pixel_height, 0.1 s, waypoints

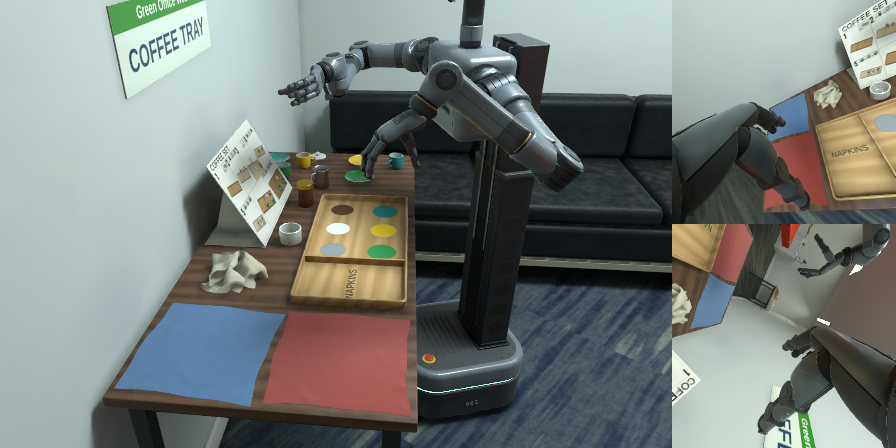R -146 435 1541, -91 18 -37, 36 -8 -93, 96, tips 17 -13 122, 29 106 123, 6 107 125, -18 107 121. L 116 487 1133, 0 100 0, 98 0 20, 96, tips 17 13 122, 29 -106 123, 6 -107 125, -18 -107 121. Base. Camera 868, -1 49 87, 100 2 0

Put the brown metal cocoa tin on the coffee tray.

R287123321471559405500t500500500m500500500r500500500 L390165381 B500500500
